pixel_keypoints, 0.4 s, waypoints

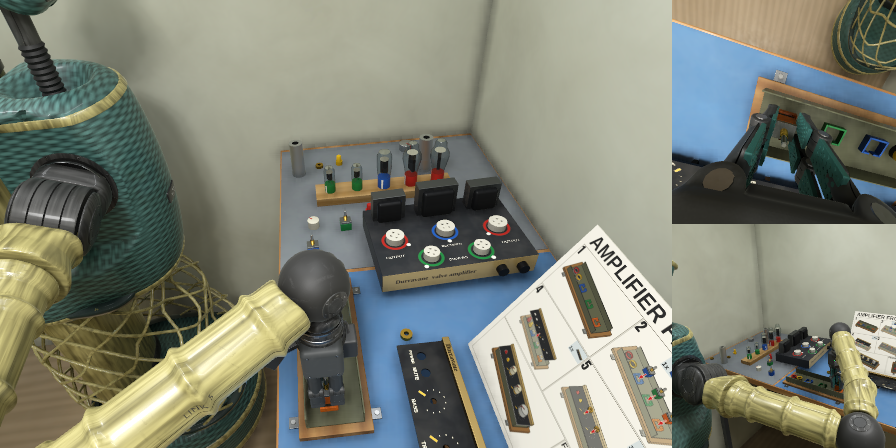R -15 250 671, 5 76 64, -9 -64 76, 25. Base. Camera 685, -5 -76 -64

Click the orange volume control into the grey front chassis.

R484678512491754526489736497 B500500500
